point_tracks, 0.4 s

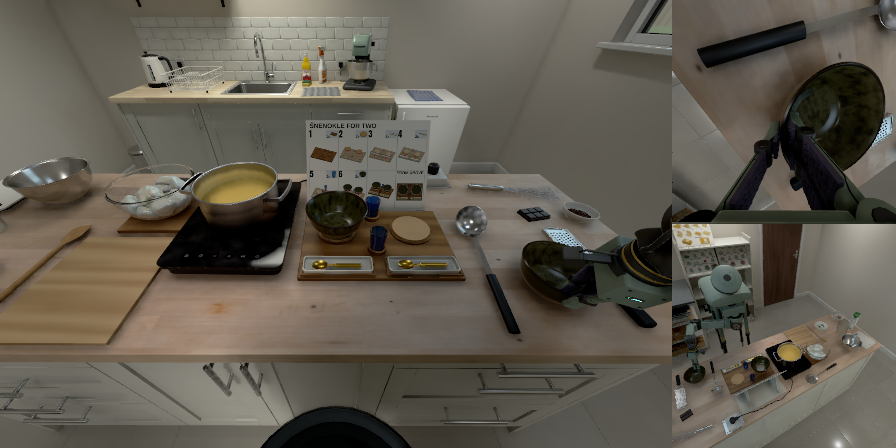R 441 136 455, 13 55 83, 38 -80 47, 8. Base. Head 0 40. Camera 457, 0 -76 -64
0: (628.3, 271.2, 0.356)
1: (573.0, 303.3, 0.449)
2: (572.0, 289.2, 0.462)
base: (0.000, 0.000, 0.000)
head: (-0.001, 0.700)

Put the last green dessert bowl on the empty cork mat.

0: (631.6, 267.2, 0.351)
1: (574.8, 298.4, 0.445)
2: (574.0, 288.3, 0.455)
